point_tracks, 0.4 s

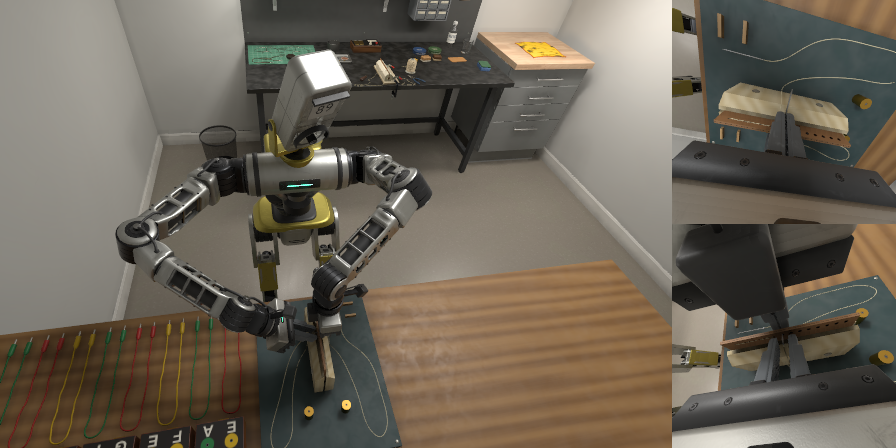R -64 272 916, 71 37 60, 19 72 -67, 14. L -27 265 919, -7 69 72, 18 72 -67, 1. Base. Camera 1808, 7 -69 -72
0: (270.1, 322.0, 0.844)
1: (308.4, 326.1, 0.927)
2: (310.3, 338.6, 0.904)
10: (326.5, 303.6, 0.833)
11: (324.7, 333.0, 0.912)
12: (323.4, 325.4, 0.926)
base: (0.000, 0.000, 0.000)

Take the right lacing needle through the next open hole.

0: (268.7, 321.3, 0.841)
1: (307.2, 325.5, 0.924)
2: (309.1, 338.0, 0.902)
10: (344.8, 301.1, 0.841)
11: (341.4, 330.4, 0.921)
12: (339.9, 323.2, 0.934)
